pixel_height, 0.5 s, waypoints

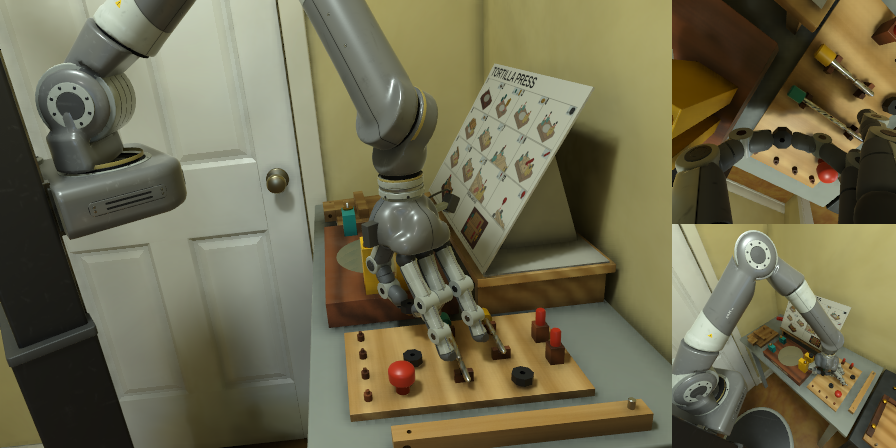R 64 399 656, 1 100 0, 54 -1 -84, 20, tips 0 -25 158, 30 103 173, 0 18 160, -30 105 172. Base. Camera 461, -4 36 93, 99 11 0

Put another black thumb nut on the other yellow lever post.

R393256131500420501485t500505498i500495502m500490496r500492504 B500500500
